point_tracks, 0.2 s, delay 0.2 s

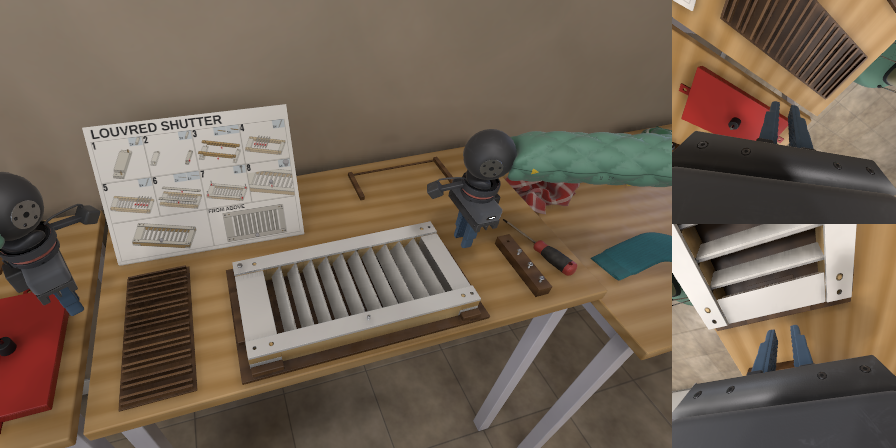R 267 28 893, -1 72 70, -28 -67 68, 20. L -425 126 688, -1 71 70, 63 54 -55, 14. Base. Camera 736, 1 -72 -70
0: (476.2, 192.3, 0.809)
1: (467.1, 242.9, 0.880)
2: (457.9, 229.7, 0.907)
10: (34.8, 251.8, 0.604)
11: (74.3, 308.3, 0.678)
12: (68.1, 294.7, 0.697)
base: (0.000, 0.000, 0.000)

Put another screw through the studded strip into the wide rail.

0: (525.6, 190.2, 0.820)
1: (513.0, 240.4, 0.890)
2: (502.4, 227.5, 0.917)
10: (34.9, 251.7, 0.604)
11: (74.3, 308.2, 0.678)
12: (68.1, 294.6, 0.697)
